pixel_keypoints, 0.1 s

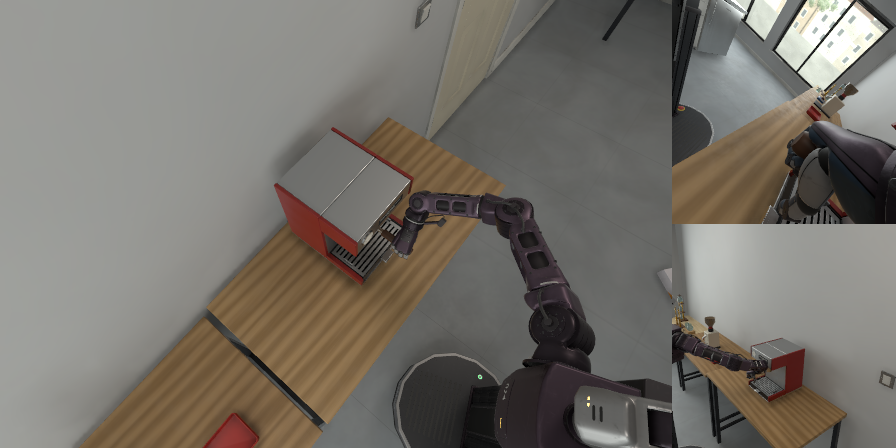R 226 103 1221, 4 52 85, -51 74 -43, 7, tips -8 11 101, 17 31 58, 4 30 58, -7 28 56, -16 25 58. Base. Camera 2134, -6 -43 -90

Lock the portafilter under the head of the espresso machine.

R573517498571537500566551496t502496500i500501501m500502501r499502501l499501501 B500500500
